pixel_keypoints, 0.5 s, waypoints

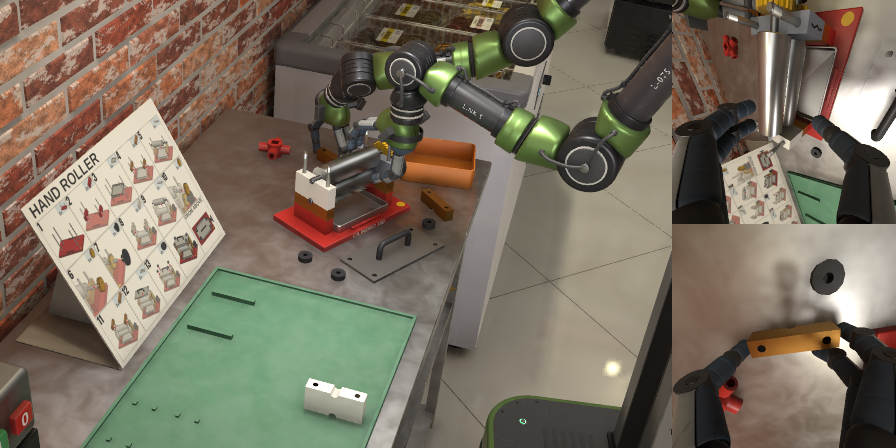R -14 -152 2084, -6 84 54, 64 45 -62, 78, tips 0 -44 145, 12 63 145, -12 38 146. L 59 -123 1786, -48 41 77, 51 85 -13, 62, tips 0 40 145, 12 -39 147, -12 -39 146. Base. Camera 1859, 7 -84 -54

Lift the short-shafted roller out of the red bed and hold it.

R499290473475348479515384468t500481500i500507501m500524501 L548319518528393517505337517t500500500i500500500m500500500 B500500500
